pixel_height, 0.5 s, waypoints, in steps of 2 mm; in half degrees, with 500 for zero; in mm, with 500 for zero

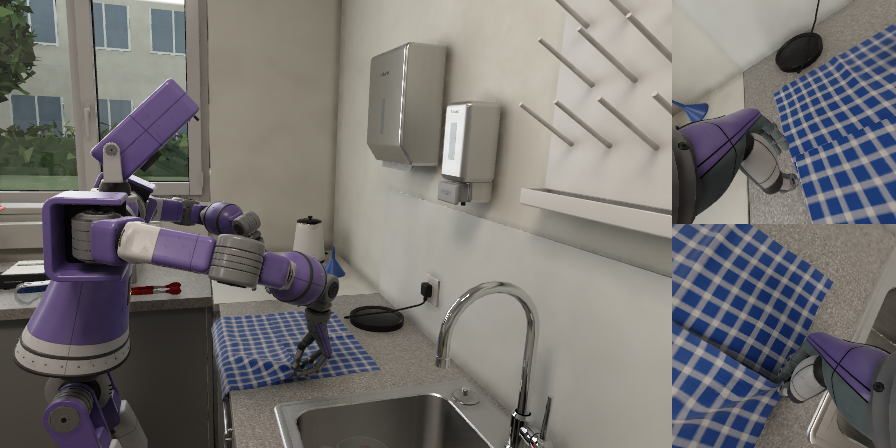R -77 578 1080, -65 75 -14, 73 67 16, 0, tips 13 44 123, 22 51 125, 5 55 126, -13 54 122. L -225 510 1470, -23 96 -12, -85 -26 -45, 38, tips 15 -20 124, 21 -73 125, 4 -73 125, -12 -74 122. Camera 1524, 1 19 98, 100 -4 0

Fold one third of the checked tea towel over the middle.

R332342498512493454539t503476501i500523500m499518499r501520499 L300287501508515480501t500500500m500499500r500500500
